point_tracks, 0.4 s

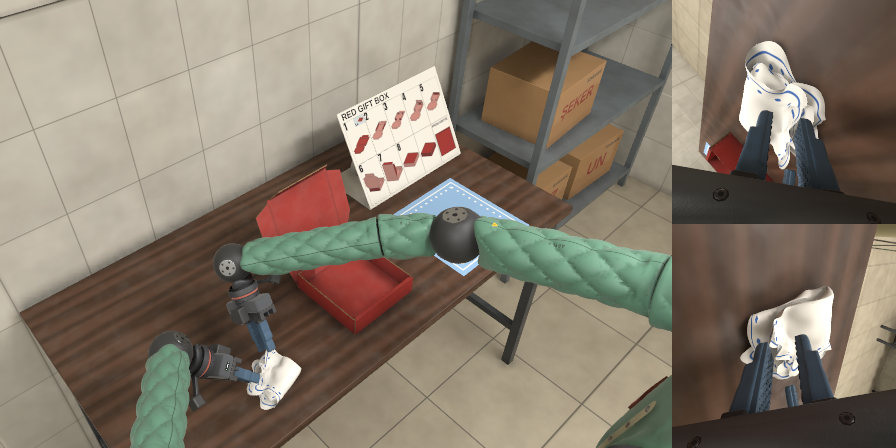R -162 280 1414, 34 93 17, 72 -14 -68, 21. L -191 340 1360, 67 39 63, -72 14 68, 21. Base. Camera 1214, 0 -74 -68
0: (245.9, 297.5, 1.394)
1: (258.9, 344.8, 1.428)
2: (270.3, 344.7, 1.400)
10: (205.2, 363.0, 1.285)
11: (243.0, 376.1, 1.374)
12: (254.6, 376.7, 1.346)
base: (0.000, 0.000, 0.000)

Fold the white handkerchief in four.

0: (241.8, 288.2, 1.391)
1: (254.7, 335.9, 1.426)
2: (266.9, 335.6, 1.396)
10: (196.1, 361.0, 1.269)
11: (234.5, 374.1, 1.360)
12: (246.9, 374.6, 1.330)
